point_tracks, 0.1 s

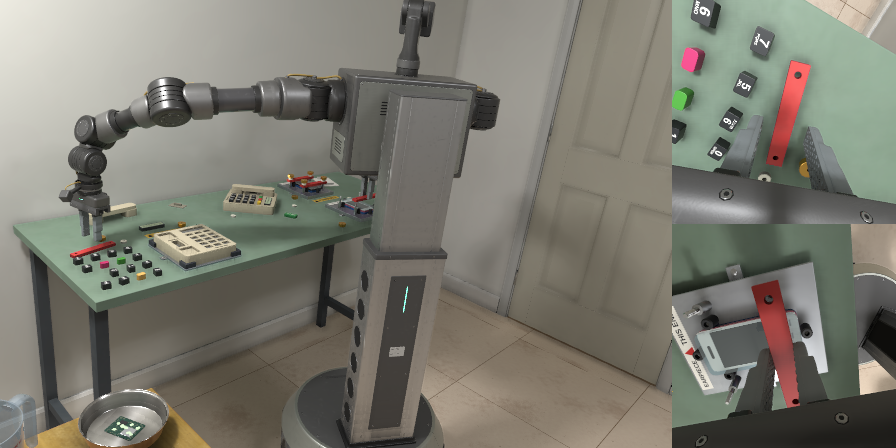R 114 -108 2080, -10 93 34, 71 31 -63, 20. L -677 28 1558, -10 94 34, -85 -26 47, 41. Base. Camera 692, 10 -93 -35
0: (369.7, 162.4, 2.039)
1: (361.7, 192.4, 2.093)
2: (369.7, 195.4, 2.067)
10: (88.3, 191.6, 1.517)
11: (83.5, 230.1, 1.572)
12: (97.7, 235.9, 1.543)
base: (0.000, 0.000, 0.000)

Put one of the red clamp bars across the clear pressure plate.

0: (369.8, 162.7, 2.039)
1: (362.9, 193.1, 2.090)
2: (368.9, 195.3, 2.071)
10: (88.3, 191.7, 1.517)
11: (83.5, 230.1, 1.572)
12: (97.7, 236.0, 1.543)
